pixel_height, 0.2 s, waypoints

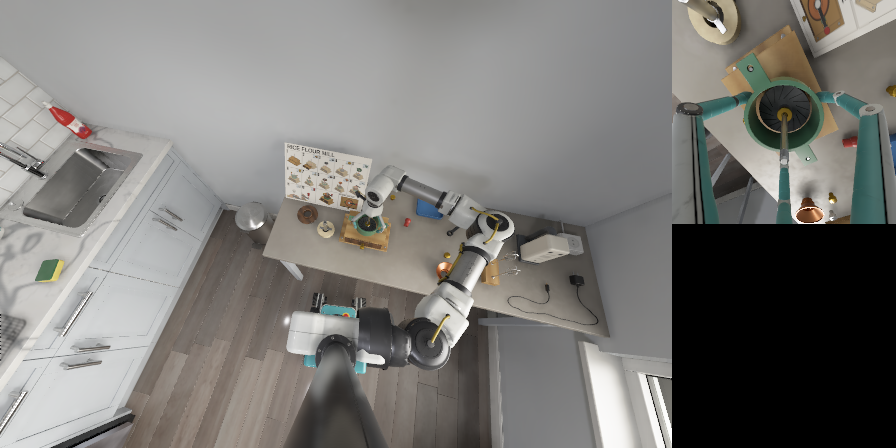R 144 958 430, -1 100 0, 96 1 29, 104, tips 0 -59 199, 50 30 200, -49 29 200. Base. Camera 1073, 0 91 41, 100 0 0

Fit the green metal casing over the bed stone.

R366223114500500500485t500528498i470477496m528480496 B500500500
